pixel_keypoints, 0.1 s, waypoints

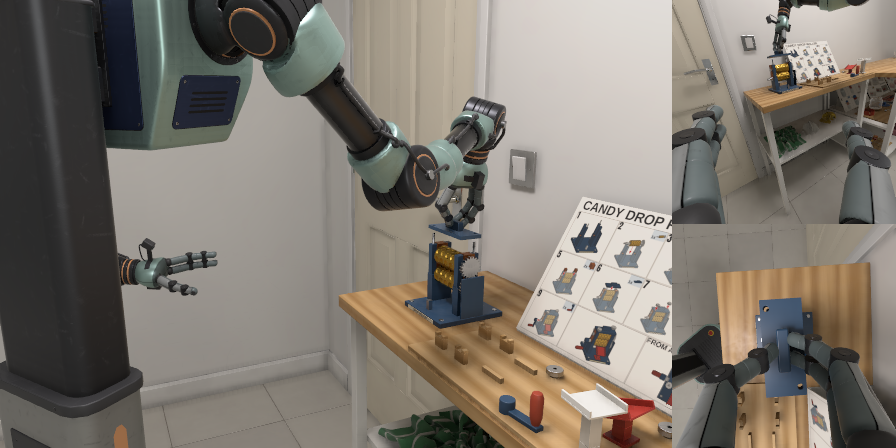R 257 -8 1232, -12 84 53, 92 -10 37, 8, tips 0 -13 144, 12 11 146, -12 12 146. L -308 114 1307, 100 2 -9, -9 42 -90, 126, tips 0 75 145, 12 -74 147, -12 -74 147. Base. Camera 1339, -2 -97 -23

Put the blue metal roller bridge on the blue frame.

R631421499613496501622494498t500524487i500477489m500478489 L315570499355598500375550499 B500500500
